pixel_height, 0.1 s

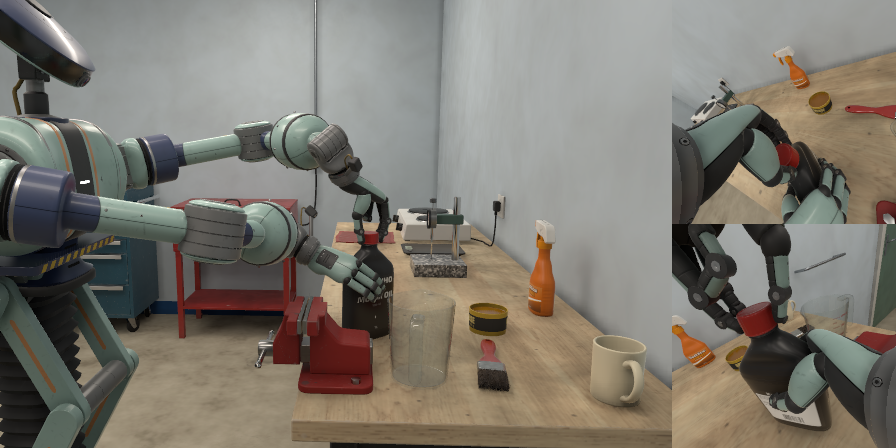R 71 324 1157, 61 65 45, 60 0 -80, 50, tips 15 18 124, 21 83 126, 5 83 125, -12 83 121. L 74 218 1152, 0 100 0, -78 0 -63, 31, tips 15 -22 124, 24 -67 125, 6 -69 125, -10 -43 56. Camera 439, 0 16 99, 100 0 0

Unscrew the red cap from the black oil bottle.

R368285111500500501485t500537488i500488499m500483496r500492499 L371236220501443500485t504461484i497519494m499518492r500500500
